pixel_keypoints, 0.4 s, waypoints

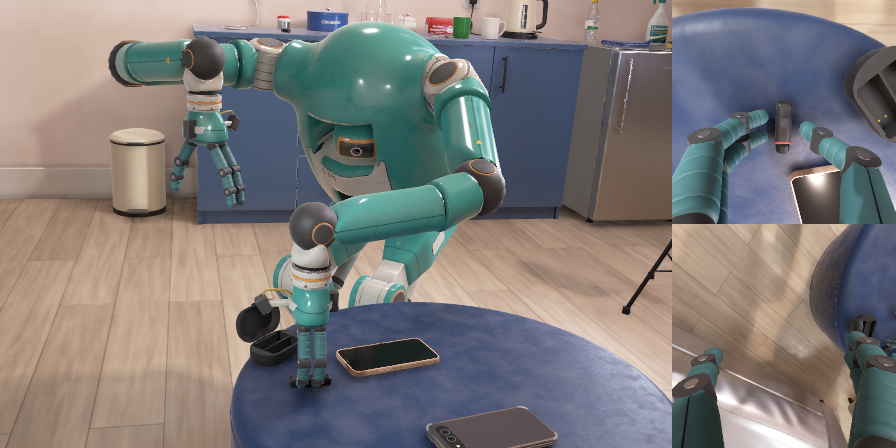R -237 -61 1351, -5 95 30, 83 21 -52, 126, tips 0 -75 146, 12 74 147, -12 74 147. L -45 226 1152, -6 95 31, -17 -31 93, 33, tips 0 26 146, 12 -24 146, -12 -25 147. Camera 1062, 5 -95 -30

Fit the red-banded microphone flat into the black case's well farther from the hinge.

R369351500 L474617502468711499472734504t500496500i500504500m500504500
